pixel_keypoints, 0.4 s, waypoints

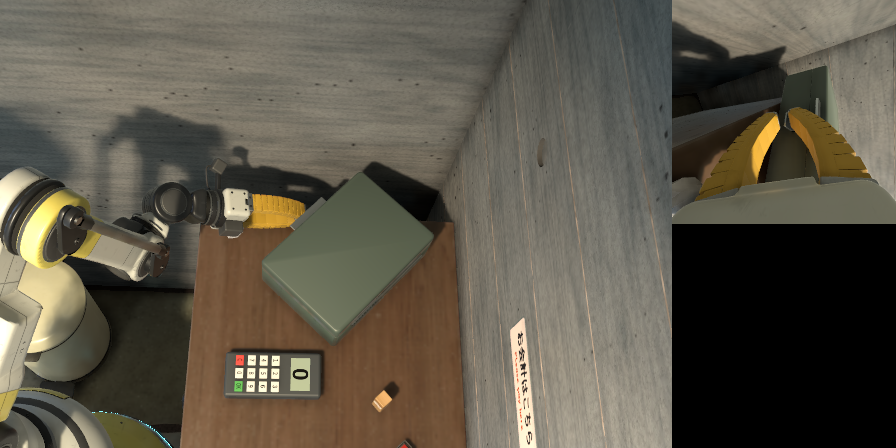R -72 -17 1455, 85 7 52, 51 -33 -80, 16. Camera 1361, 8 -41 -91

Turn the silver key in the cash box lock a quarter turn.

R391443473431470494457449474
